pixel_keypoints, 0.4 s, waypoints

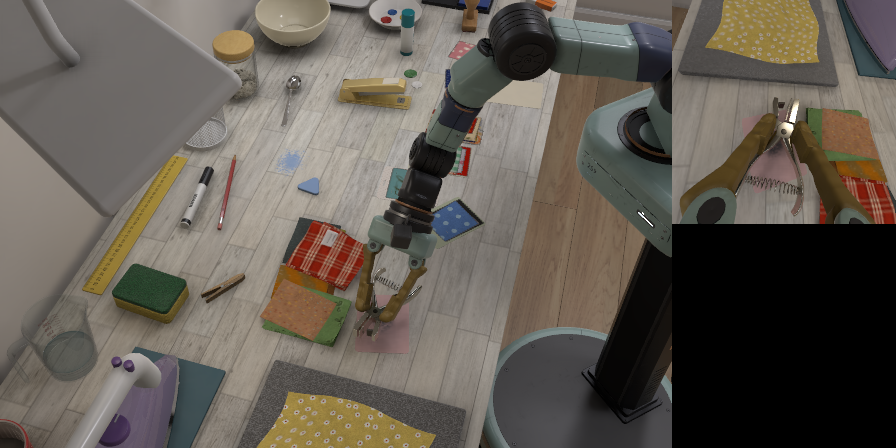R 57 115 1144, -33 93 12, -86 -36 35, 22. Camera 976, -2 -67 -74

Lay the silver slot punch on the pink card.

R569507505551634505528619503
